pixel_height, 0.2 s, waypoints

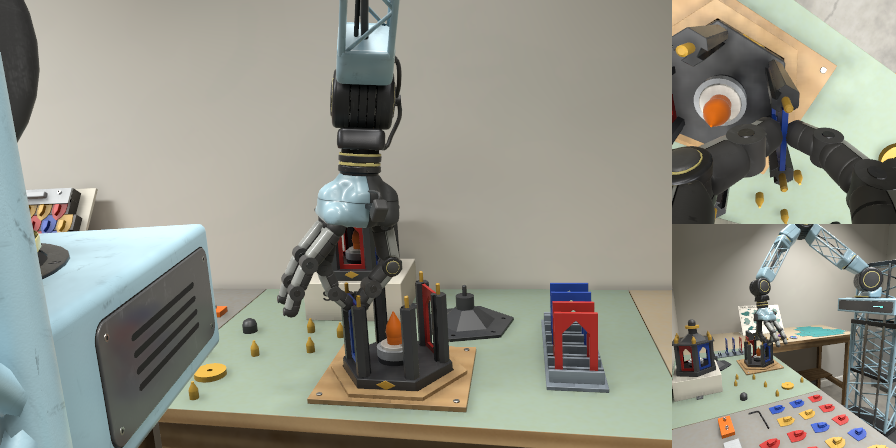R 1 286 883, -12 99 -4, -97 -13 -21, 0, tips 0 -13 175, 30 95 176, 0 10 178, -30 95 176. Camera 423, -2 20 98, 100 8 0

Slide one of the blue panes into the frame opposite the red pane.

R353299130500500500500t500505498i500499500m500490496r500500500
